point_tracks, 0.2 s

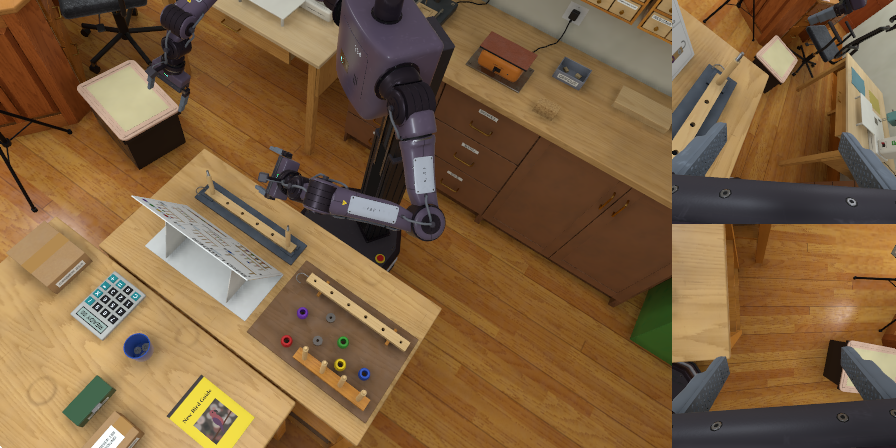R -546 -410 1541, -41 51 76, -80 -59 -3, 110. L -200 -160 1393, -56 -35 75, 38 -91 -15, 110. Base. Camera 2326, 9 -47 -88
0: (170.9, 67.2, 1.450)
1: (181.8, 107.6, 1.543)
2: (148.8, 83.2, 1.539)
10: (285.8, 179.6, 1.303)
11: (274.0, 146.9, 1.383)
12: (258.2, 188.6, 1.403)
base: (0.000, 0.000, 0.000)

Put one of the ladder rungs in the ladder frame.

0: (171.0, 67.2, 1.450)
1: (181.9, 107.6, 1.543)
2: (148.9, 83.2, 1.539)
10: (282.3, 188.6, 1.299)
11: (269.3, 161.4, 1.393)
12: (259.9, 204.9, 1.404)
